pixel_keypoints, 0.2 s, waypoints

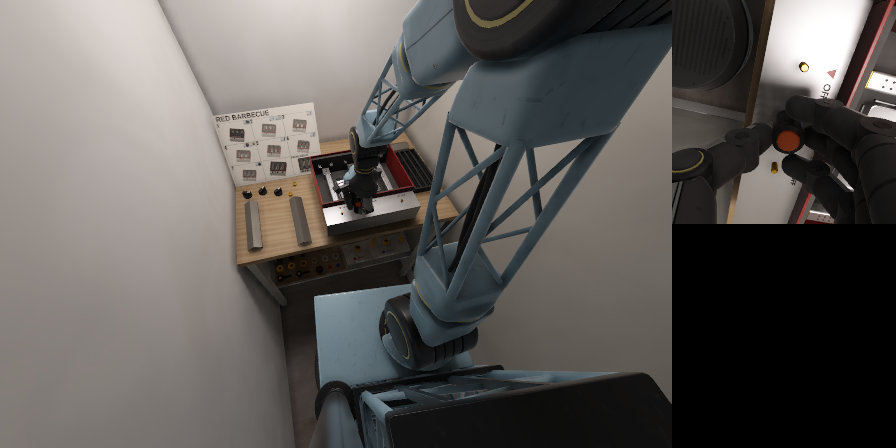R 83 -68 815, 0 53 85, -42 -77 48, 25, tips 0 -21 175, 30 10 174, 0 27 179, -30 9 174. Base. Camera 795, 0 -54 -84

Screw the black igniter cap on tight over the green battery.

R524437499522476503521466496t500516494i500501500m500481494r500501500 B500500500
